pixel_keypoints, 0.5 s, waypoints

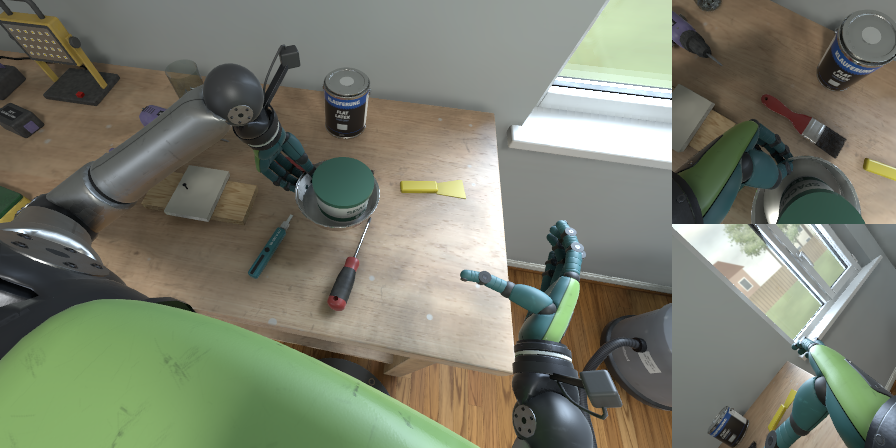R 249 29 448, -42 -75 50, 90 -40 15, 96, tips 15 -35 108, 21 128 109, 4 129 110, -13 129 106, -30 124 85. L -43 -93 588, 67 54 52, 49 21 -84, 0, tips 15 -42 123, 22 -54 125, 5 -57 124, -12 -53 121, -27 -53 110. Camera 1434, 0 -50 -87

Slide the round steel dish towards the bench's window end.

R690736529607623524673592534t500500500i500500500m500500500r500500500l500500500 L544404472571498434567492439t507461475i498523487m500511495r500506497l500500500
